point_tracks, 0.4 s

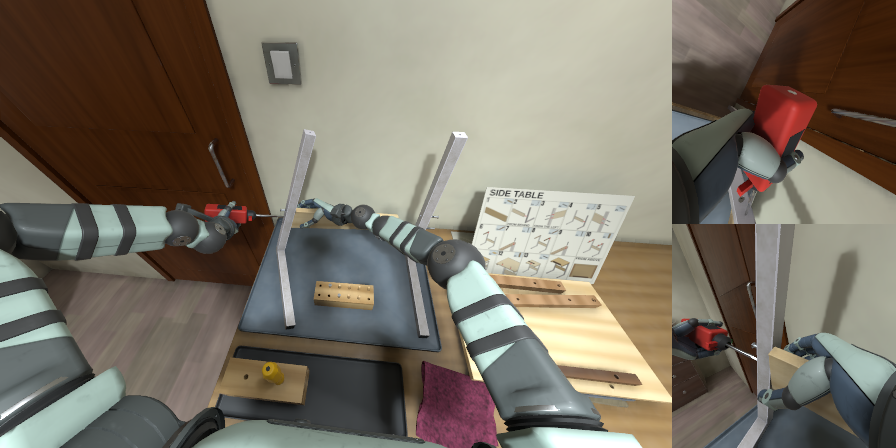R -111 -20 704, -87 47 17, -33 -80 51, 50, tips 13 8 104, 18 71 105, 4 70 106, -11 71 102. L -305 -51 676, 13 -75 65, 37 -57 -73, 10, tips 18 -26 101, 18 -51 104, 4 -46 101, -9 -53 101. Base. Head 6 48. Camera 700, 0 -67 -74
0: (332.6, 198.1, 0.683)
1: (302.3, 225.5, 0.686)
2: (296.8, 208.1, 0.721)
3: (0.013, 0.008, 0.104)
4: (0.018, 0.071, 0.105)
5: (0.004, 0.070, 0.106)
6: (-0.011, 0.071, 0.102)
10: (214.9, 237.7, 0.598)
11: (234.2, 203.0, 0.664)
12: (233.8, 209.3, 0.687)
13: (0.018, -0.026, 0.101)
14: (0.018, -0.051, 0.104)
15: (0.004, -0.046, 0.101)
16: (-0.009, -0.053, 0.101)
base: (0.000, 0.000, 0.000)
head: (0.097, 0.835)

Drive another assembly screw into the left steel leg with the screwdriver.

0: (335.1, 195.8, 0.682)
1: (304.9, 223.7, 0.683)
2: (298.9, 205.6, 0.719)
4: (0.020, 0.075, 0.106)
5: (0.004, 0.070, 0.105)
10: (210.7, 237.7, 0.593)
11: (230.4, 203.9, 0.664)
12: (230.2, 208.1, 0.678)
13: (0.022, -0.063, 0.081)
14: (0.015, -0.018, 0.087)
15: (0.004, -0.043, 0.099)
16: (-0.010, -0.048, 0.099)
